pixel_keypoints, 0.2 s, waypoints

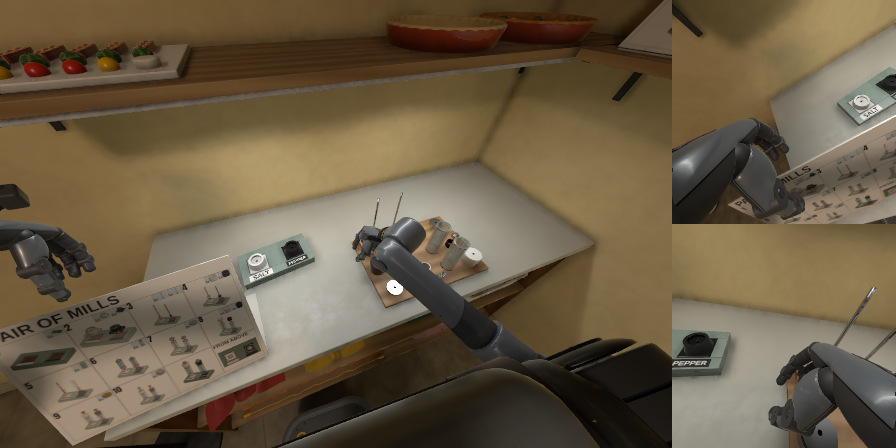R 72 89 711, -39 69 61, 1 -66 75, 17, tips 17 23 123, 26 70 125, 6 44 75, -13 40 67. L -448 92 378, 18 86 48, 50 34 -80, 59, tips 17 -9 124, 27 -85 125, 6 -85 125, -16 -85 121. Base. Head -16 47. Camera 677, 0 -68 -73

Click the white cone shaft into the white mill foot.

R553502506531546505531530514t499499500i500500500m500500499r500500500 L174487500224601494247561505t500500500i500500500m500500500r500500500 B500500500
